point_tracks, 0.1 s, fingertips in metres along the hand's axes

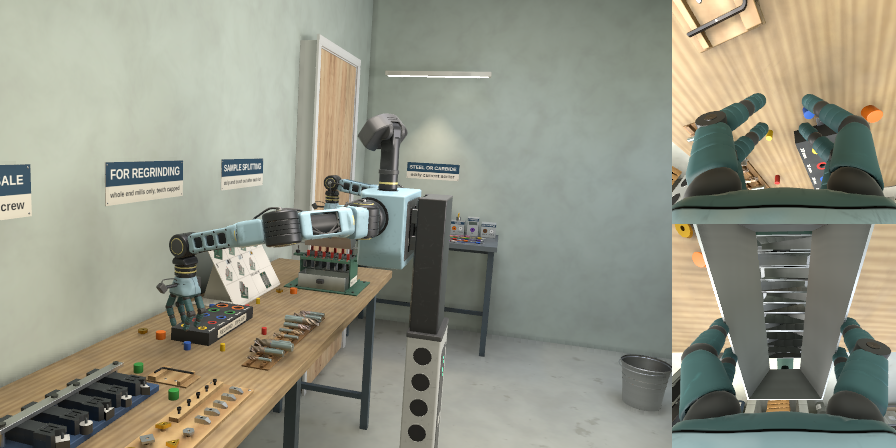R -24 39 2463, -5 99 14, 28 -12 95, 111, tips 19 -63 131, 19 65 131, -19 65 130, -19 -63 131. L -424 275 1579, -5 99 14, -80 -12 58, 37, tips 18 26 131, 19 -27 131, -19 -26 131, -19 26 131. Base. Camera 623, 5 -99 -14
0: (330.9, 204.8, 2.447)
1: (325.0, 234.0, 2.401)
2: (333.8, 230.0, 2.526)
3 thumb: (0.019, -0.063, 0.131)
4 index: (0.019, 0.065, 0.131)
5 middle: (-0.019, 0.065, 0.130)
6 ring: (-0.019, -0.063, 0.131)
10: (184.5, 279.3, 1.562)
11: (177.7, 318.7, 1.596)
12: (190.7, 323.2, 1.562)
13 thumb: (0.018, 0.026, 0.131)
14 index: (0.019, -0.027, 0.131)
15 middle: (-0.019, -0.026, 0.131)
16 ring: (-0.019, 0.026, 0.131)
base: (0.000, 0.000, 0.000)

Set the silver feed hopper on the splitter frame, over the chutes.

0: (330.7, 207.0, 2.448)
1: (325.4, 236.0, 2.410)
2: (333.1, 232.4, 2.521)
3 thumb: (0.019, -0.029, 0.135)
4 index: (0.019, 0.013, 0.133)
5 middle: (-0.019, 0.018, 0.133)
6 ring: (-0.019, -0.015, 0.133)
10: (184.5, 279.4, 1.562)
11: (177.6, 318.7, 1.596)
12: (190.7, 323.3, 1.562)
13 thumb: (0.018, 0.026, 0.132)
14 index: (0.019, -0.026, 0.131)
16 ring: (-0.019, 0.025, 0.131)
